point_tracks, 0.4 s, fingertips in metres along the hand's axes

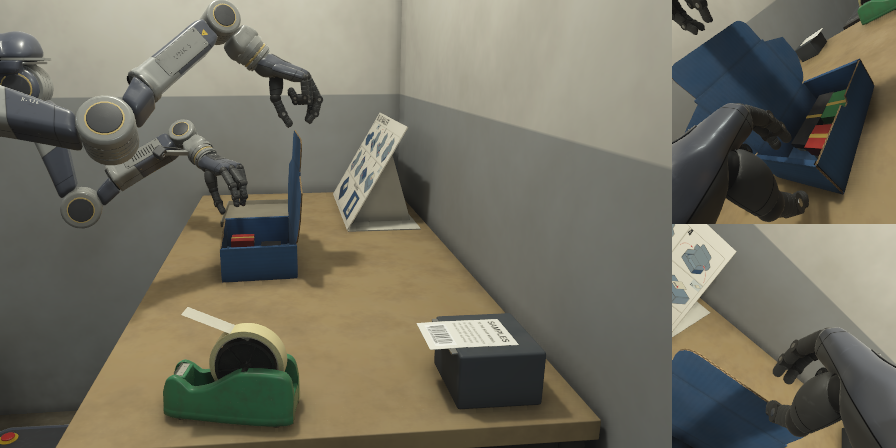R -76 -216 1186, 18 94 30, 96 -24 15, 26, tips 15 26 124, 24 67 125, 6 67 125, -10 40 66, -22 39 59. L -248 -46 1366, 31 95 -2, -67 24 70, 57, tips 15 -10 124, 24 -83 125, 7 -83 125, -10 -40 65, -22 -39 59. Base. Camera 422, -1 -96 -27
0: (285.3, 57.2, 1.151)
1: (286.6, 119.7, 1.183)
2: (308.4, 115.0, 1.190)
3 thumb: (0.015, 0.026, 0.124)
4 index: (0.024, 0.067, 0.125)
5 middle: (0.006, 0.067, 0.125)
6 ring: (-0.010, 0.040, 0.066)
7 little: (-0.022, 0.039, 0.059)
10: (213.7, 155.2, 1.369)
11: (220.6, 207.8, 1.393)
12: (238.5, 199.3, 1.339)
13 thumb: (0.015, -0.010, 0.124)
14 index: (0.024, -0.083, 0.125)
15 middle: (0.007, -0.083, 0.125)
16 ring: (-0.010, -0.040, 0.065)
17 little: (-0.022, -0.039, 0.059)
base: (0.000, 0.000, 0.000)

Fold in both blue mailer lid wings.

0: (284.7, 60.7, 1.152)
1: (285.9, 123.0, 1.184)
2: (307.9, 118.3, 1.191)
4 index: (0.024, 0.068, 0.125)
5 middle: (0.006, 0.068, 0.126)
6 ring: (-0.010, 0.040, 0.065)
7 little: (-0.021, 0.039, 0.059)
10: (213.4, 158.4, 1.370)
11: (220.9, 210.6, 1.392)
12: (237.5, 202.8, 1.342)
13 thumb: (0.015, -0.015, 0.124)
14 index: (0.024, -0.079, 0.125)
15 middle: (0.007, -0.078, 0.125)
16 ring: (-0.010, -0.040, 0.066)
17 little: (-0.021, -0.039, 0.059)
